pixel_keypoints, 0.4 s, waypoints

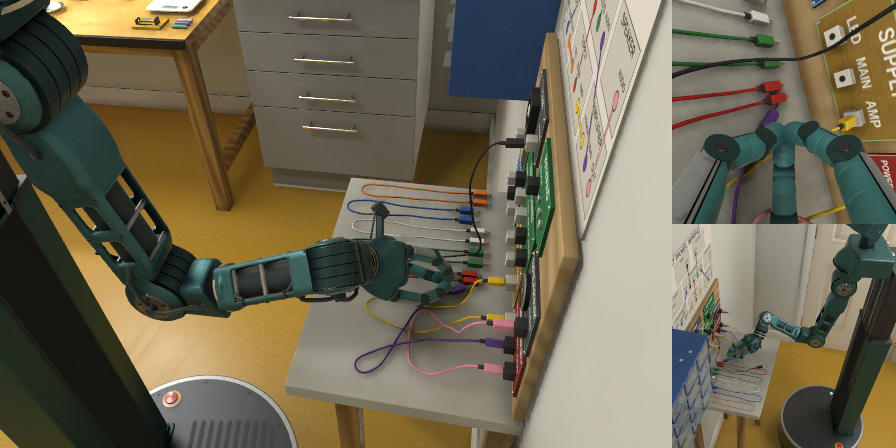R 167 88 904, 86 21 46, 42 22 -88, 0, tips 0 -7 154, 7 4 154, -7 4 154. Camera 746, -6 -72 -69

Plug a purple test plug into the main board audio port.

R557564512609578522624588504t500488499i509505499m490505499
